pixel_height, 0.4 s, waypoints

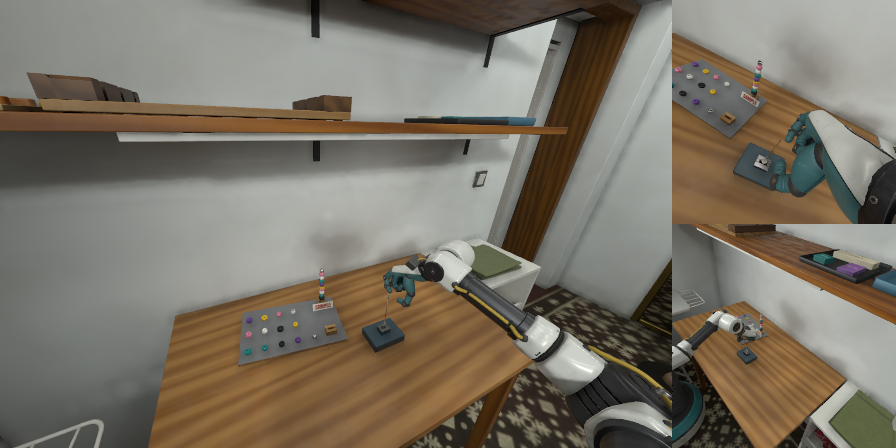R 180 468 539, -23 97 -10, -42 0 91, 18, tips 17 24 106, 17 70 108, 6 44 74, -10 40 66, -21 39 59. Base. Camera 628, 1 40 92, 100 -2 0

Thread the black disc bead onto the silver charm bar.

R371284207503492496501t500500500i500500500m500500500r500500500l500501499 B500500500
